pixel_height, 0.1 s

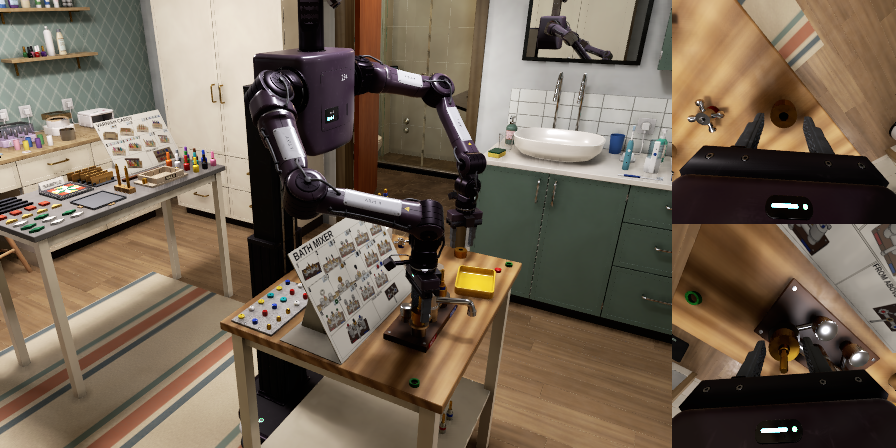R 209 726 1116, 0 100 0, -23 0 97, 53. L 427 764 1597, -1 100 0, 98 1 22, 56. Base. Camera 814, 0 40 92, 100 1 0

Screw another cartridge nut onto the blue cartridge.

R419310088500443500500 L461242050 B500500500
